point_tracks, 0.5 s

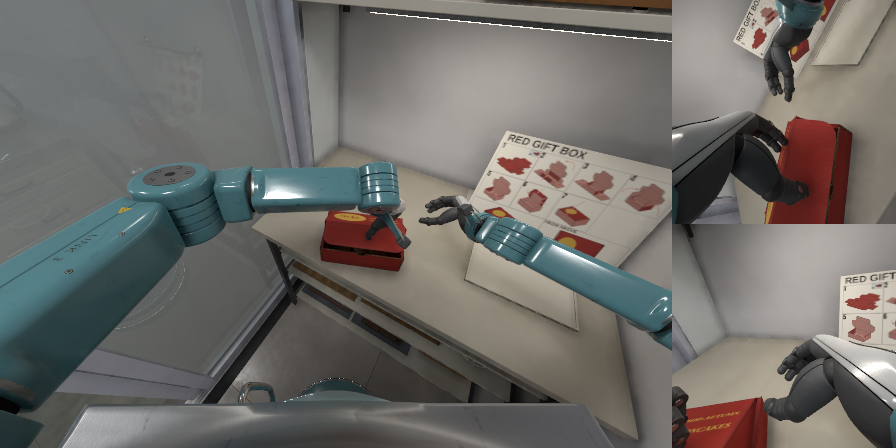R 250 -29 612, -62 10 78, 55 -65 52, 40, tips 15 19 124, 21 74 125, 4 74 125. L 108 10 562, -21 55 81, -69 50 -52, 61, tips 15 -9 124, 21 -85 125, 4 -84 125. Base. Head 0 50. Camera 1404, 0 -64 -77
0: (475.1, 205.2, 0.518)
1: (422.8, 219.6, 0.596)
2: (430.1, 205.8, 0.627)
3: (0.015, 0.019, 0.124)
4: (0.021, 0.074, 0.125)
5: (0.004, 0.074, 0.125)
10: (398.9, 195.9, 0.465)
11: (368.0, 235.4, 0.541)
12: (387.1, 218.9, 0.583)
13: (0.015, -0.009, 0.124)
14: (0.021, -0.085, 0.125)
15: (0.004, -0.084, 0.125)
base: (0.000, 0.000, 0.000)
head: (-0.001, 0.881)

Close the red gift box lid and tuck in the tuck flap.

0: (470.3, 200.9, 0.527)
1: (419.6, 221.7, 0.595)
2: (426.0, 204.4, 0.637)
3: (0.015, 0.010, 0.124)
4: (0.021, 0.084, 0.125)
5: (0.004, 0.084, 0.125)
10: (399.8, 197.0, 0.466)
11: (368.8, 236.4, 0.541)
12: (387.7, 220.1, 0.583)
13: (0.016, -0.009, 0.124)
14: (0.022, -0.084, 0.126)
15: (0.004, -0.084, 0.126)
